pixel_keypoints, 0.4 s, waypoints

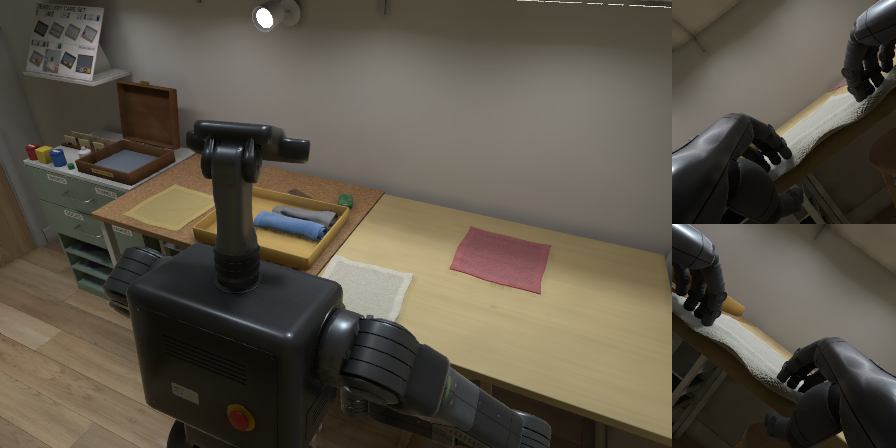R 68 284 1140, 13 23 96, 13 -97 22, 35, tips 15 24 124, 21 73 125, 4 75 125, -13 71 122, -27 72 110. L -60 253 1190, 44 31 84, -43 90 -10, 35, tips 15 -24 124, 21 -73 126, 4 -75 125, -12 -72 122, -27 -72 109. Base. Camera 1602, -1 -84 -54

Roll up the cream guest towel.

R522667501526680502528653499t501509499i500492499m500495499r500495499l500496500 L452631501473654501480629501t500499500i500505499m500505500r500503499l500502500 B500500500
